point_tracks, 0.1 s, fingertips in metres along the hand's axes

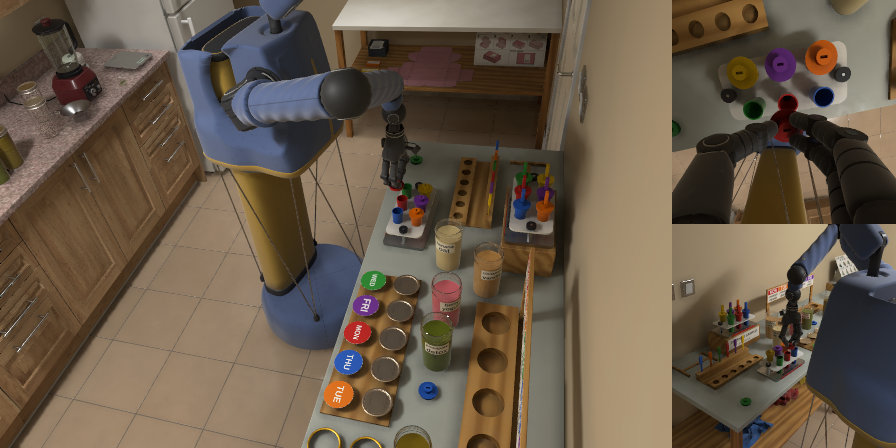R 208 -153 1926, 11 73 68, -54 62 -57, 14, tips 0 -19 177, 15 16 177, -15 18 177. Base. Camera 1397, -11 -73 -68
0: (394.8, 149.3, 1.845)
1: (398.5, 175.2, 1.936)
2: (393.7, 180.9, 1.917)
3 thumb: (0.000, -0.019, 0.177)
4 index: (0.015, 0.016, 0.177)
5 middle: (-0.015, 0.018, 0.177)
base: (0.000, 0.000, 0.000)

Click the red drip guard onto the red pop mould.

0: (394.5, 150.7, 1.844)
1: (397.1, 177.7, 1.932)
2: (394.3, 181.2, 1.920)
3 thumb: (0.000, -0.007, 0.172)
4 index: (0.015, 0.009, 0.175)
5 middle: (-0.015, 0.010, 0.175)
